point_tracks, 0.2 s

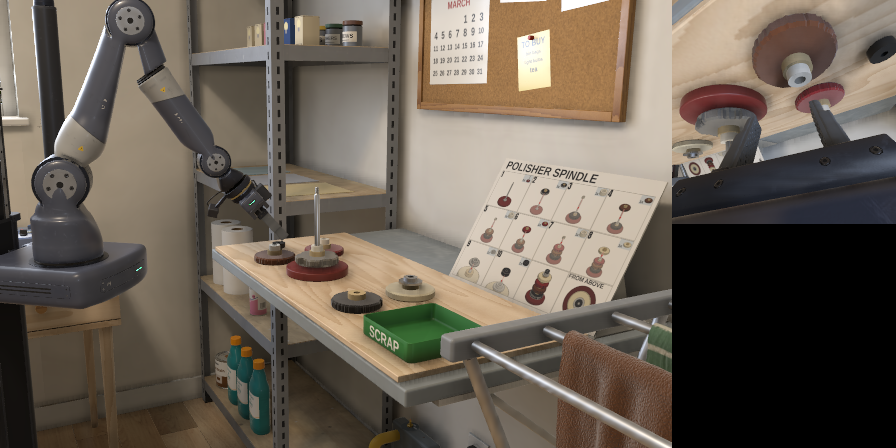R -134 16 1608, 63 71 33, -26 -20 94, 60. Base. Camera 1277, 0 -98 -21
0: (243.8, 193.2, 1.568)
1: (281.2, 233.6, 1.570)
2: (275.0, 226.4, 1.645)
base: (0.000, 0.000, 0.000)

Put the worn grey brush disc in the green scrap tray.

0: (251.7, 189.9, 1.532)
1: (288.8, 232.2, 1.525)
2: (285.4, 224.8, 1.602)
